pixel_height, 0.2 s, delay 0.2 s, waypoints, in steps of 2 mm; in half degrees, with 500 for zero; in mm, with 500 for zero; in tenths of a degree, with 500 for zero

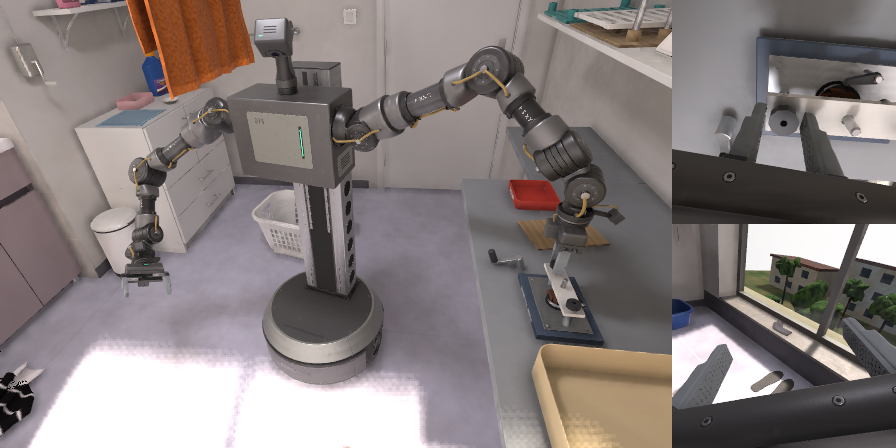R -644 807 879, 48 7 -87, -78 -41 -46, 110. L 481 611 693, 0 100 0, -33 0 -95, 35. Base. Camera 1514, -4 56 83, 100 7 0

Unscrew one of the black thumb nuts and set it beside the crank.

R148290353 L556262452499612500500 B500500500
